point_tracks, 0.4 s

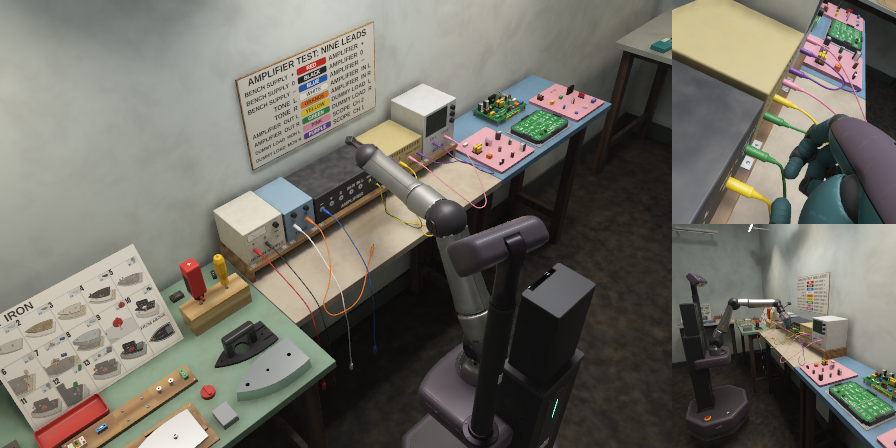R 145 -141 1953, -11 57 82, 75 -50 44, 8, tips 17 31 106, 18 64 108, 7 44 74, -10 40 66, -22 39 60. Base. Camera 2113, -6 -76 -65
0: (386.4, 155.1, 1.855)
1: (376.7, 181.5, 1.947)
2: (382.9, 177.5, 1.959)
3: (0.017, 0.031, 0.106)
4: (0.018, 0.064, 0.108)
5: (0.007, 0.044, 0.074)
6: (-0.010, 0.040, 0.066)
7: (-0.022, 0.039, 0.060)
base: (0.000, 0.000, 0.000)

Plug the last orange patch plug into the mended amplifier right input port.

0: (395.4, 155.1, 1.839)
1: (382.2, 182.7, 1.924)
2: (388.5, 179.3, 1.939)
4: (0.018, 0.064, 0.107)
7: (-0.021, 0.039, 0.059)
